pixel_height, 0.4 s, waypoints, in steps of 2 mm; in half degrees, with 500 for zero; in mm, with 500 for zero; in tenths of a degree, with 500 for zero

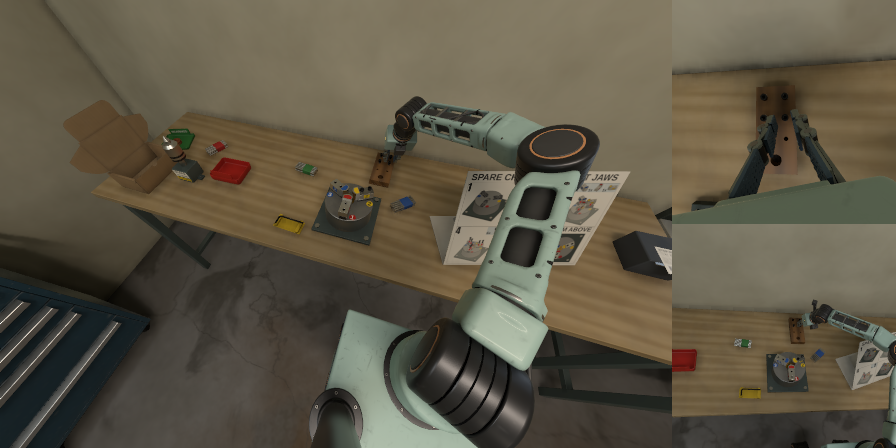R 220 603 711, 4 90 43, 100 -1 -8, 26. Base. Camera 1517, 0 84 55, 100 0 0

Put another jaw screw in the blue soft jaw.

R389159448500500500500 B500500500
